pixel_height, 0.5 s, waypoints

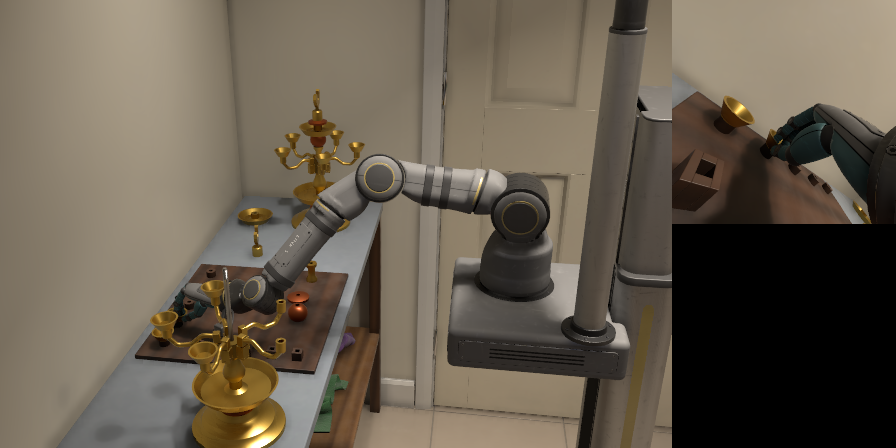R -331 817 1355, -50 82 28, -71 -58 40, 0, tips 13 34 104, 20 47 105, 6 45 105. Base. Camera 857, -1 42 91, 100 2 0

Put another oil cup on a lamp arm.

R186302070499500499500t502515494i498493497m499492496 B500500500
